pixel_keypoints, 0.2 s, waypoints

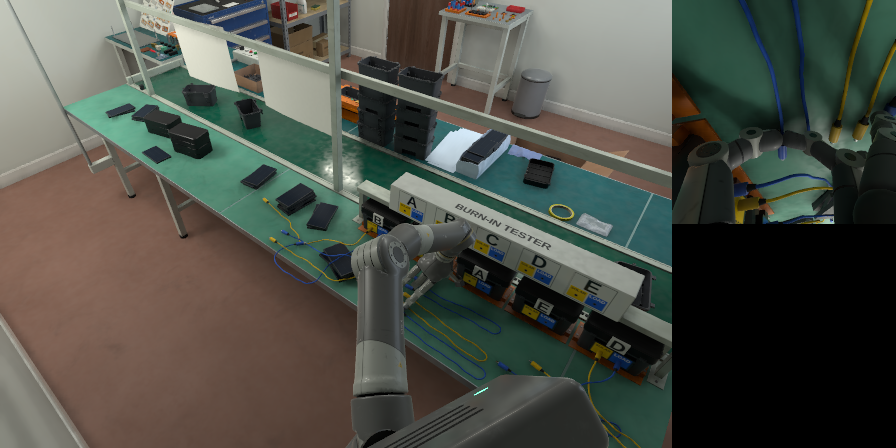R 294 206 1405, -20 63 75, -79 35 -50, 0, tips 0 -14 158, 30 114 165, 0 8 160, -30 112 166. Base. Camera 1868, -3 -74 -68

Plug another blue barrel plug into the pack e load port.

R604562489592589490588593490t500504498i500492505m500492495r500493505 B500500500
